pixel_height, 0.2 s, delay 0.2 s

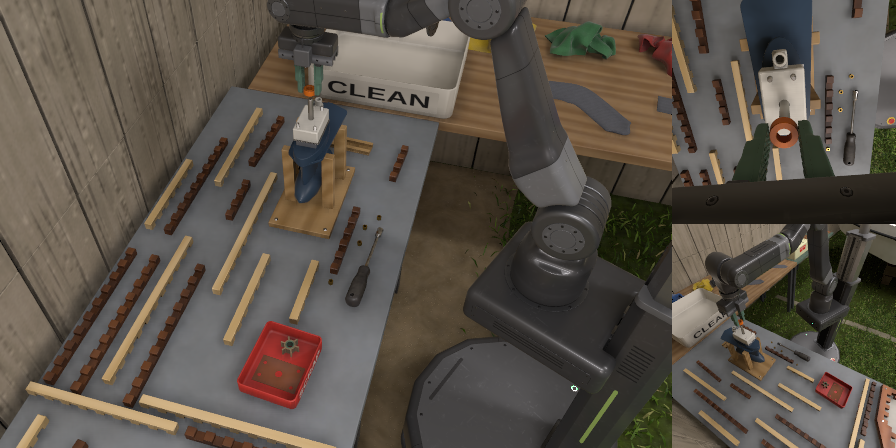R -52 785 1092, 0 100 0, 96 0 -27, 25. Base. Camera 1115, 0 74 67, 100 0 0

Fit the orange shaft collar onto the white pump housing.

R309093312500500500495
